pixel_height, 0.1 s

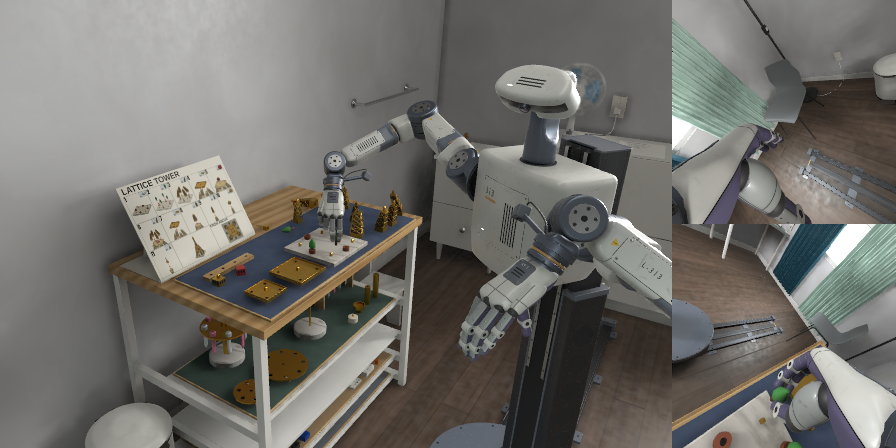R 8 702 1536, -1 100 0, -6 0 -100, 13, tips 15 32 124, 24 61 125, 6 59 125, -10 43 56, -22 41 51. L 260 507 729, 0 100 0, 93 0 36, 96, tips 15 12 123, 21 -106 124, 4 -106 125, -13 -107 122, -28 -104 102. Base. Camera 806, 0 40 92, 100 -1 0

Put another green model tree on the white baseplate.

R343229104500481499487t502516495i498491497m500493496r500500500l501499501 L495336299
